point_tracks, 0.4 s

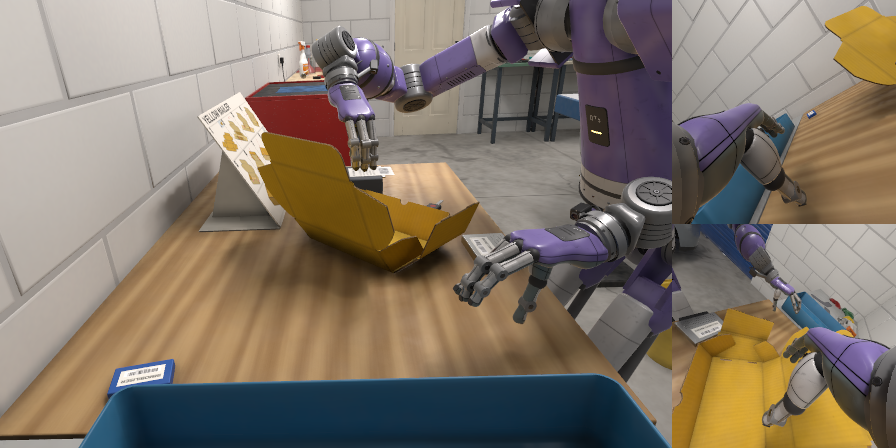R 49 -130 856, 5 93 38, 27 35 -90, 88, tips 15 -5 124, 21 98 125, 4 98 125, -13 99 122. L 203 99 566, -52 83 22, 81 40 42, 94, tips 15 8 124, 20 -100 126, 4 -102 126, -13 -102 122. Base. Camera 1210, -4 -92 -39
0: (358.2, 92.0, 0.811)
1: (351.7, 150.4, 0.904)
2: (369.4, 162.4, 0.807)
3: (0.015, -0.005, 0.124)
4: (0.021, 0.098, 0.125)
5: (0.004, 0.098, 0.125)
6: (-0.013, 0.099, 0.122)
10: (551.5, 223.2, 0.539)
11: (521.1, 314.2, 0.590)
12: (462.1, 285.4, 0.542)
13: (0.015, 0.008, 0.124)
14: (0.020, -0.100, 0.126)
15: (0.004, -0.102, 0.126)
16: (-0.013, -0.102, 0.122)
base: (0.000, 0.000, 0.000)

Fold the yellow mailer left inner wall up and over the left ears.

0: (359.4, 130.8, 0.856)
1: (347.0, 182.8, 0.946)
2: (375.3, 196.7, 0.859)
3: (0.015, -0.004, 0.124)
10: (551.4, 223.3, 0.539)
11: (521.2, 314.3, 0.590)
12: (462.0, 285.5, 0.542)
14: (0.021, -0.103, 0.125)
